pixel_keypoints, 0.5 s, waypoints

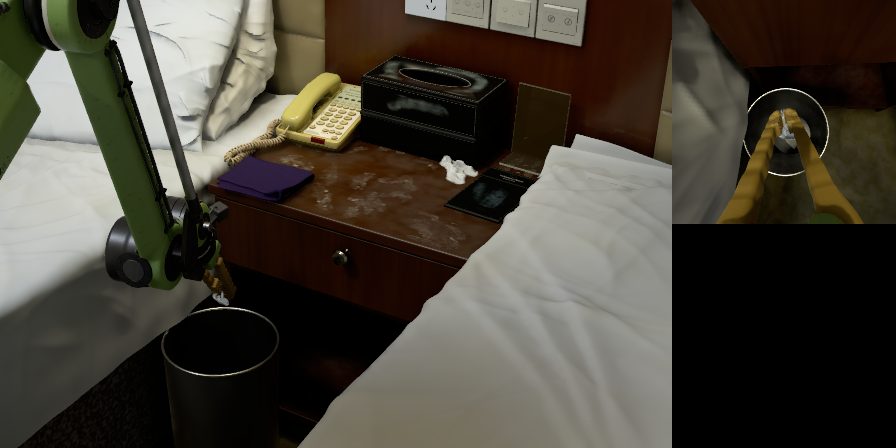R -196 114 1929, 18 46 87, 95 16 -28, 2. Camera 1463, 0 -87 -49

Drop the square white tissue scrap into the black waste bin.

R368552500372592503403600497
